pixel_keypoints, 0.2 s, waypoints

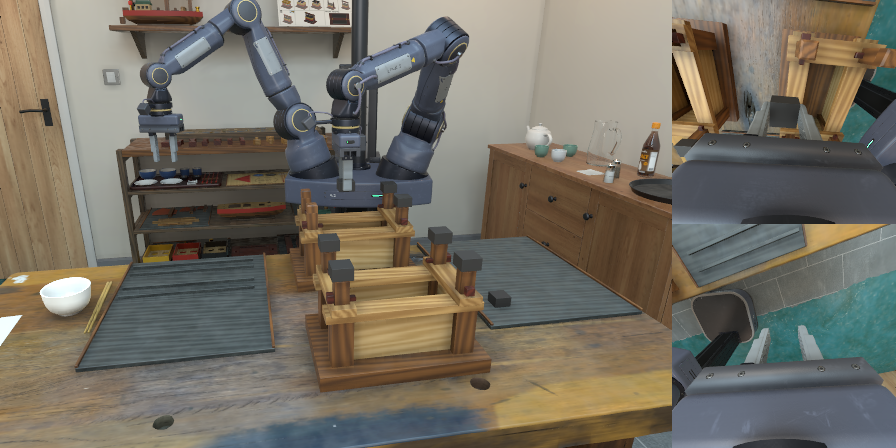R -486 -190 1373, 0 94 33, -100 -1 4, 40. L 22 -97 1139, 0 94 33, -17 -33 93, 37. Base. Camera 562, 0 -94 -34

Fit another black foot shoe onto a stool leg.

R325336500 L486365512485438496486441527 B500500500
